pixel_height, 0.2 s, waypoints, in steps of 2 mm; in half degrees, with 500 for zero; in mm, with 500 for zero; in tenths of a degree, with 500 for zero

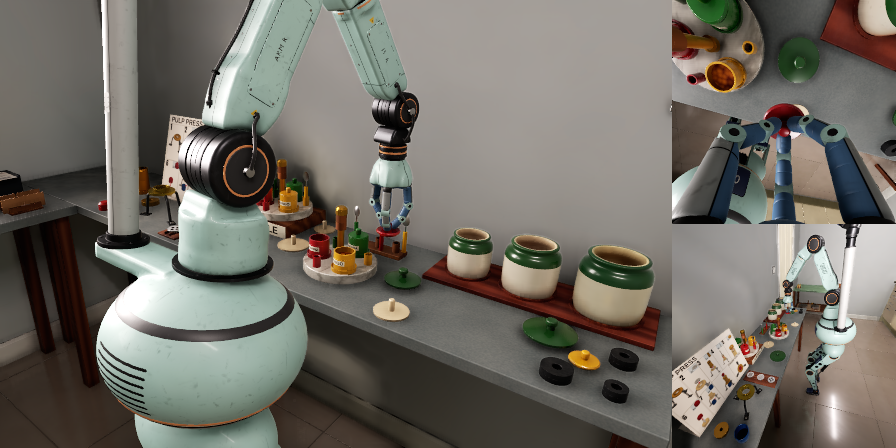R 127 383 1009, 1 100 -1, 68 -1 -73, 9, tips 0 -12 146, 11 6 146, -11 6 146. Base. Camera 1322, 1 36 93, 100 -2 0

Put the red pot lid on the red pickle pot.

R334181500500424501491t500512493i483490490m517490490 B501500500
